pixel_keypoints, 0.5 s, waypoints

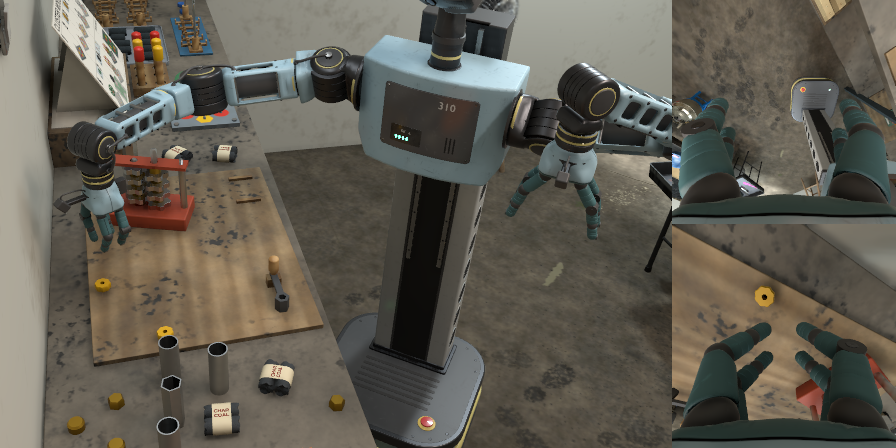R -462 27 1511, -6 80 60, -68 -47 56, 25, tips 18 -21 131, 19 21 131, -19 21 131, -19 -21 131. L 355 -15 1222, -6 81 59, -92 -28 29, 112, tips 19 66 131, 19 -66 131, -19 -66 131, -19 66 131. Base. Camera 1051, 6 -81 -59

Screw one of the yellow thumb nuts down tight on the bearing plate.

R256494490272574491255557490t500500500i500500500m500500500r500500500 L733390500 B500500500
